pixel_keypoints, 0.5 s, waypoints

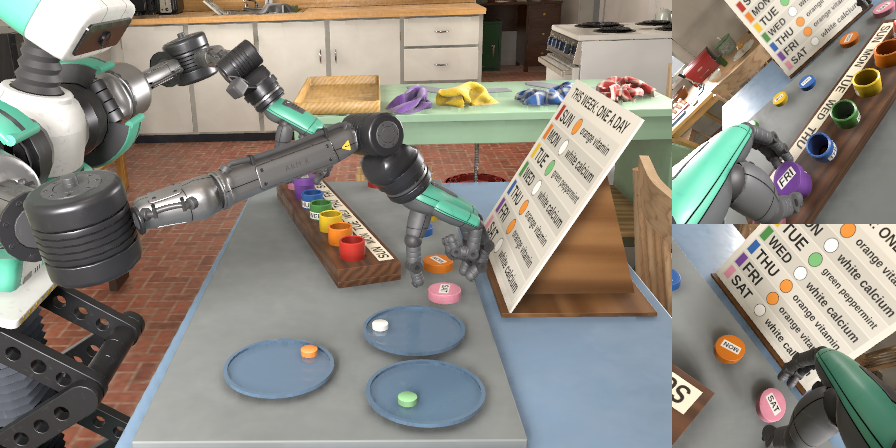R 139 62 970, 3 94 34, 95 -13 29, 55, tips 15 12 125, 24 82 126, 6 82 125, -10 40 66, -21 39 59. L -55 -85 1312, 4 94 34, -99 -1 13, 34, tips 16 -21 124, 24 -70 125, 6 -71 125, -10 -43 56, -22 -42 51. Base. Camera 434, -3 -94 -33

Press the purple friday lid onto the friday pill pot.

R608438500581576501630564499t500500500i500500500r501500500l500500500 L466315514457419502479418503t504468490i498515496m500515494r500501500l500500500 B500500500
